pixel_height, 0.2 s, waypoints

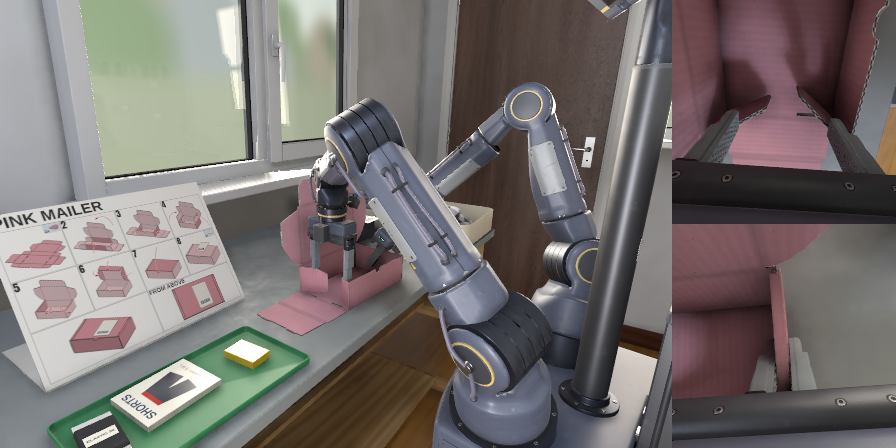R 108 411 1078, -42 83 36, 64 0 76, 10. L -9 369 910, -1 100 1, 75 1 -66, 87. Base. Camera 447, 0 28 96, 100 -1 0

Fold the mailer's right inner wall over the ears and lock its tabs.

R373266015500501499497 L330271069500500500501 B500500500
